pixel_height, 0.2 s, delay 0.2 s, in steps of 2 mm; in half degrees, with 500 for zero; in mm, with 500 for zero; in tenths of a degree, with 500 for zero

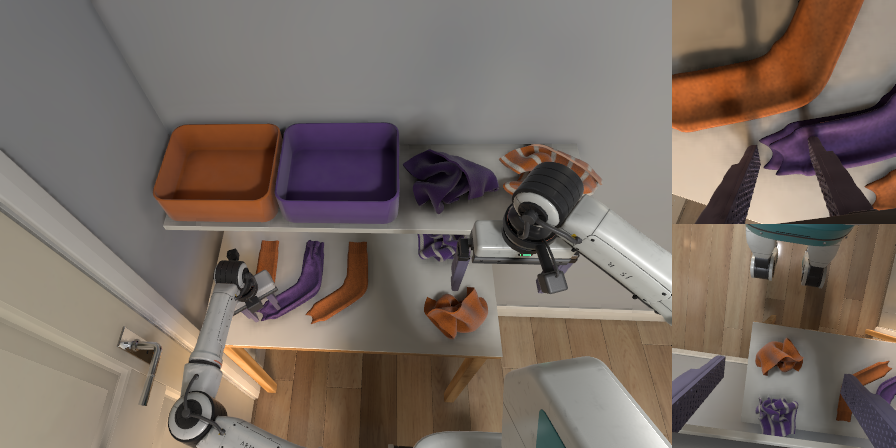R 209 719 303, 0 100 0, -100 0 6, 128. L -288 1148 426, 7 100 4, 87 -8 48, 54. Base. Camera 1923, -7 86 51, 100 8 0

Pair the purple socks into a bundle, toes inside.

R497282602 L267309387501500499494 B500500500
